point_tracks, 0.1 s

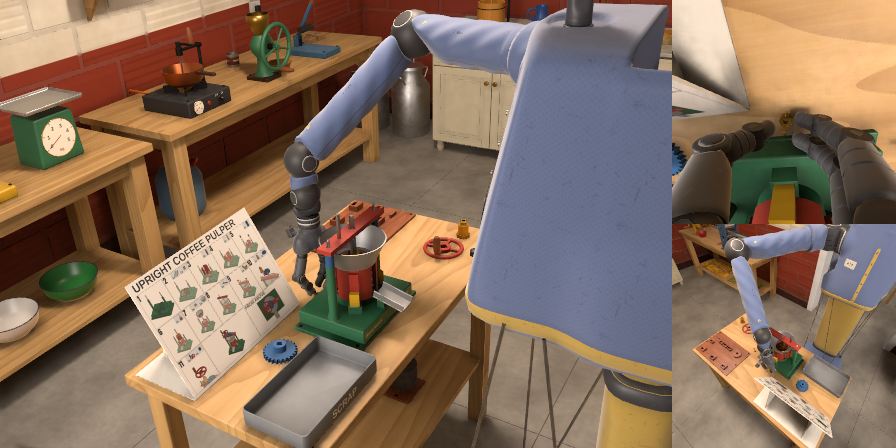R -53 165 1878, 9 91 40, 69 -35 64, 23, tips 0 -23 176, 15 22 178, -15 22 178. Base. Camera 1057, -6 -88 -47
0: (310.5, 243.9, 1.831)
1: (309.7, 286.9, 1.865)
2: (320.8, 280.6, 1.892)
3: (0.000, -0.023, 0.176)
4: (0.015, 0.022, 0.178)
5: (-0.015, 0.022, 0.178)
base: (0.000, 0.000, 0.000)

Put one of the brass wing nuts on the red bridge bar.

0: (311.2, 249.1, 1.837)
1: (311.3, 291.3, 1.874)
2: (320.4, 286.1, 1.896)
3: (0.000, -0.019, 0.177)
4: (0.015, 0.018, 0.179)
5: (-0.015, 0.017, 0.178)
